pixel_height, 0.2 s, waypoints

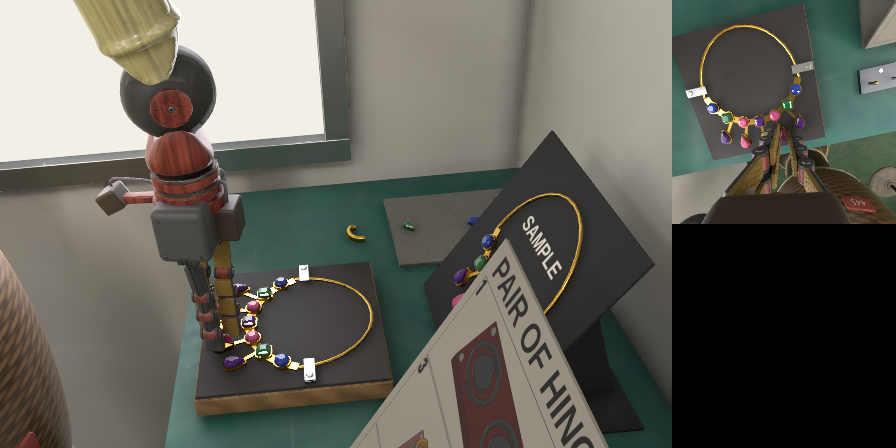R -163 509 568, 0 100 -1, -10 -1 -99, 12. Camera 567, -3 55 83, 100 6 0

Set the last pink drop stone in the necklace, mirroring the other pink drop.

R216330055500500500497
